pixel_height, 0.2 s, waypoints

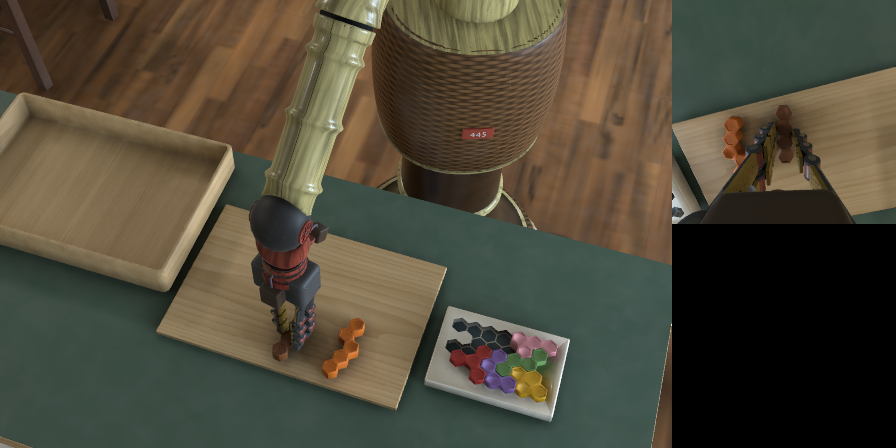R -87 1305 788, 1 100 0, -85 1 53, 24. Camera 1350, -1 80 61, 100 1 0

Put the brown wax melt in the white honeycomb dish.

R291322060500500500490
